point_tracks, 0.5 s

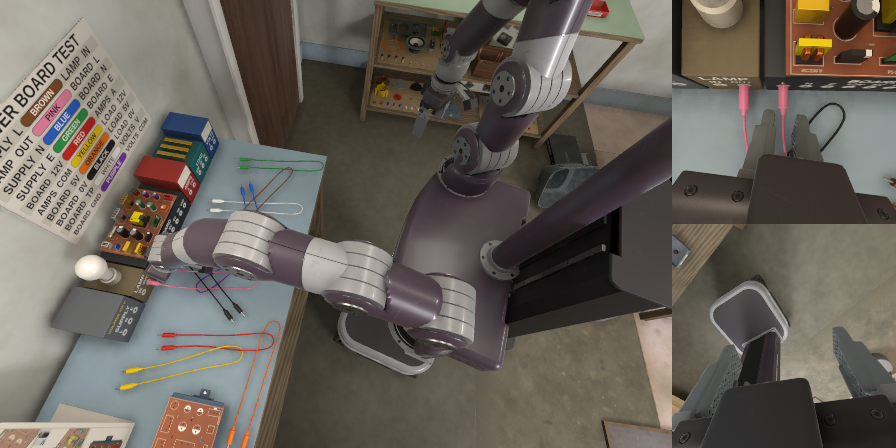R 262 -289 873, -3 44 90, 68 -65 34, 94. L -449 106 809, -50 22 84, 34 -84 43, 20. Base. Camera 872, 4 -44 -90
0: (442.2, 85.7, 0.765)
1: (415.6, 132.1, 0.853)
2: (439.0, 110.7, 0.892)
10: (166.3, 257.5, 0.708)
11: (168.5, 256.7, 0.817)
12: (159.8, 270.2, 0.800)
base: (0.000, 0.000, 0.000)

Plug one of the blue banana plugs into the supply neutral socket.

0: (441.1, 85.5, 0.765)
1: (414.8, 132.1, 0.854)
2: (438.2, 110.6, 0.892)
10: (191.4, 228.4, 0.745)
11: (198.6, 225.9, 0.862)
12: (185.3, 237.4, 0.846)
